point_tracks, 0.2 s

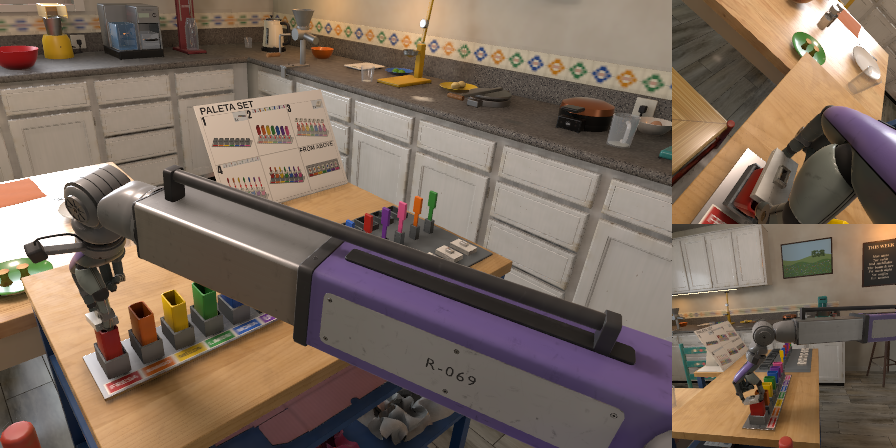R -369 141 763, 10 95 29, -66 -15 73, 28, tips 15 12 122, 15 76 123, 7 34 81, -9 30 74, -17 31 65. Base. Camera 589, 4 -89 -46
0: (79.1, 241.3, 0.728)
1: (103.7, 318.0, 0.746)
2: (94.2, 309.1, 0.781)
3: (0.015, 0.012, 0.122)
4: (0.015, 0.076, 0.123)
5: (0.007, 0.034, 0.081)
6: (-0.009, 0.030, 0.074)
7: (-0.017, 0.031, 0.065)
base: (0.000, 0.000, 0.000)

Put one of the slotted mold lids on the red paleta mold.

0: (78.8, 237.5, 0.724)
1: (101.9, 313.1, 0.748)
2: (95.3, 306.9, 0.772)
3: (0.016, 0.035, 0.118)
4: (0.018, 0.053, 0.119)
5: (0.007, 0.033, 0.077)
6: (-0.009, 0.029, 0.070)
7: (-0.016, 0.030, 0.061)
